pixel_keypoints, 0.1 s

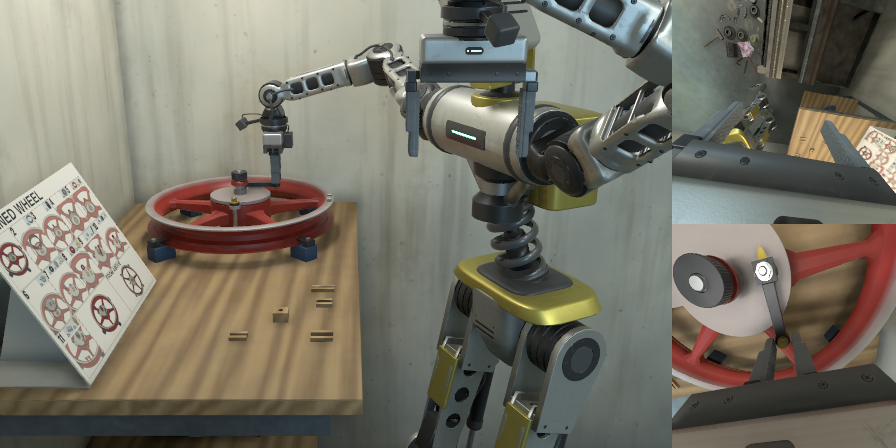R -151 -119 1847, 1 95 32, 2 -32 95, 23. L 148 -89 827, 1 95 33, -100 -1 7, 110. Base. Camera 616, -1 -95 -32

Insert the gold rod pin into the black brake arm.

R438346496438423486441410506 B500500500
